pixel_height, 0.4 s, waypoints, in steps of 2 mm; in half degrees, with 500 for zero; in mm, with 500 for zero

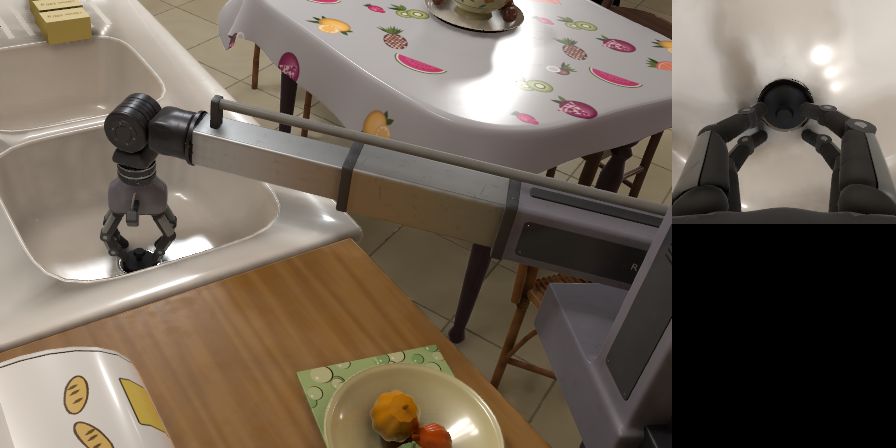R -227 898 1026, 1 100 -2, -99 0 -12, 35, tips 18 -26 148, 18 25 143, -18 29 147, -18 -29 147. Camera 1637, 7 62 78, 99 -12 0

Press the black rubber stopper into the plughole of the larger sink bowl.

R138234384500500501508t500497498i500504503m500500500r500500500
